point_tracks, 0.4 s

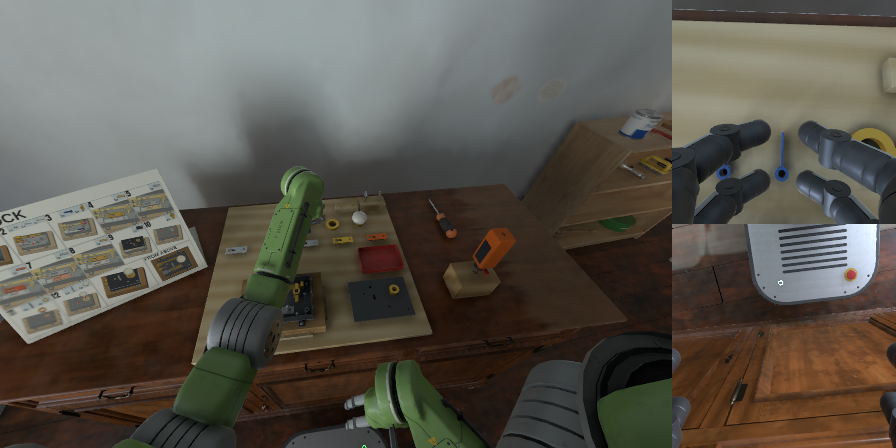R 102 430 581, 0 68 73, -100 2 -2, 126, tips 18 -74 147, 18 74 147, -18 74 147, -18 -74 147. L -89 -22 815, -6 24 97, 99 -9 8, 17, tips 18 16 146, 18 -16 146, -18 -17 147, -18 16 147. Base. Camera 1603, 0 -68 -73
0: (388.1, 403.9, 0.493)
1: (412.0, 411.6, 0.583)
2: (347.8, 414.2, 0.579)
3: (0.018, -0.074, 0.147)
4: (0.018, 0.074, 0.147)
5: (-0.018, 0.074, 0.147)
6: (-0.018, -0.074, 0.147)
10: (304.8, 204.3, 0.699)
11: (312.6, 215.5, 0.817)
12: (301.1, 216.5, 0.814)
13: (0.018, 0.016, 0.146)
14: (0.018, -0.016, 0.146)
15: (-0.018, -0.017, 0.147)
16: (-0.018, 0.016, 0.147)
base: (0.000, 0.000, 0.000)

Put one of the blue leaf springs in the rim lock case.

0: (388.1, 404.3, 0.493)
1: (412.0, 411.9, 0.582)
2: (347.7, 414.5, 0.579)
10: (304.7, 206.9, 0.703)
11: (312.6, 217.2, 0.821)
12: (301.0, 218.3, 0.818)
13: (0.018, 0.016, 0.147)
14: (0.018, -0.017, 0.147)
16: (-0.018, 0.017, 0.147)
